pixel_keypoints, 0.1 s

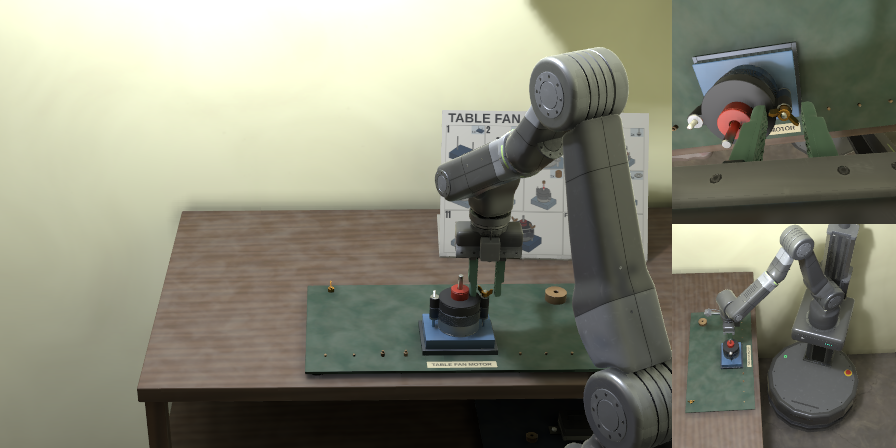R 260 112 1946, 1 89 46, 100 1 -4, 31. Camera 1965, 0 -89 -46

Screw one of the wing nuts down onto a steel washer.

R651503500634598497661591503
